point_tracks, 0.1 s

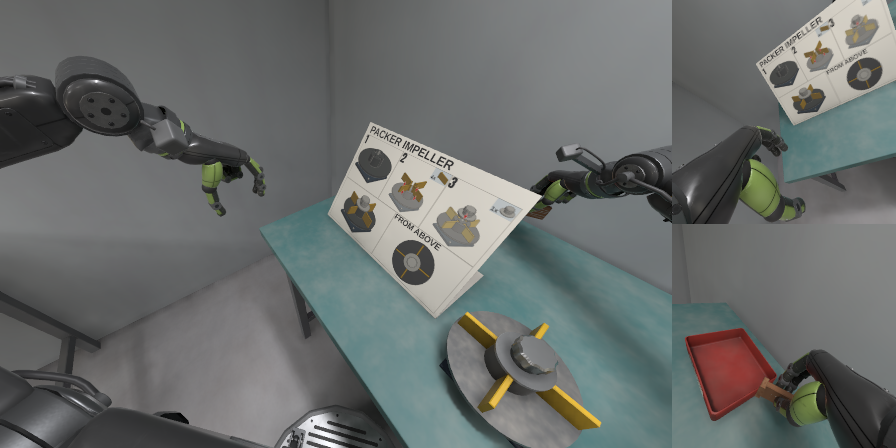R 491 -46 567, -18 59 79, 44 -67 60, 3, tips 14 38 124, 23 56 125, 5 56 125, -10 43 56, -22 42 51. L -187 -50 439, 0 73 68, -63 53 -57, 69, tips 16 -5 124, 24 -88 125, 6 -88 125, -10 -40 66, -21 -39 59. Base. Head 12 43. Camera 482, 0 -73 -68
0: (578.4, 167.9, 0.472)
1: (529.4, 207.7, 0.560)
2: (528.7, 202.2, 0.574)
3: (0.014, 0.038, 0.124)
4: (0.023, 0.056, 0.125)
5: (0.005, 0.056, 0.125)
6: (-0.010, 0.043, 0.056)
7: (-0.022, 0.042, 0.051)
10: (217.3, 136.8, 0.357)
11: (218.5, 208.9, 0.414)
12: (258.0, 187.6, 0.464)
13: (0.016, -0.005, 0.124)
14: (0.024, -0.088, 0.125)
15: (0.006, -0.088, 0.125)
16: (-0.010, -0.040, 0.066)
17: (-0.021, -0.039, 0.059)
base: (0.000, 0.000, 0.000)
head: (0.212, 0.749)

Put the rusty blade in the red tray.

0: (579.6, 167.8, 0.470)
1: (530.0, 207.3, 0.559)
2: (529.4, 202.3, 0.571)
3: (0.016, 0.058, 0.116)
4: (0.021, 0.045, 0.120)
5: (0.005, 0.047, 0.120)
6: (-0.010, 0.042, 0.056)
10: (217.1, 136.9, 0.356)
11: (218.2, 209.0, 0.413)
12: (257.8, 187.8, 0.463)
14: (0.024, -0.089, 0.126)
15: (0.006, -0.089, 0.125)
base: (0.009, 0.006, 0.047)
